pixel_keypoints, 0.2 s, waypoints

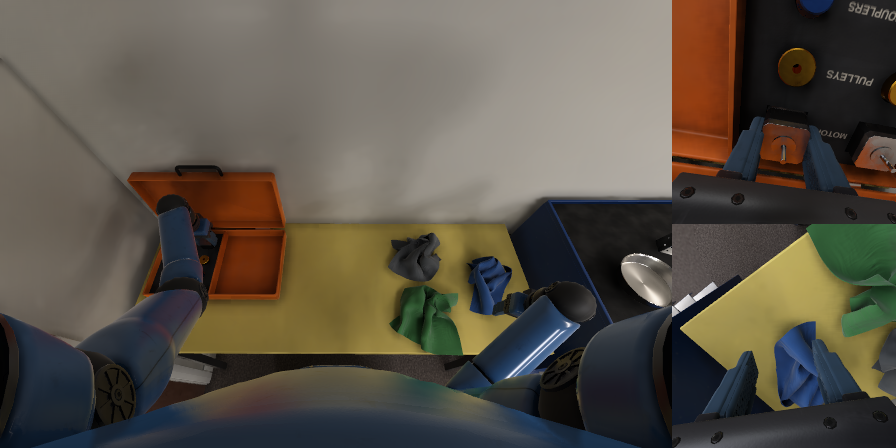R 461 241 736, 6 41 91, -92 -32 21, 58. L -446 58 960, 0 45 89, -100 0 0, 41. Base. Head 0 57. Camera 887, 0 -54 -84

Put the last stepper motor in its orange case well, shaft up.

R699625500 L355501503364524503379524503 B500500500
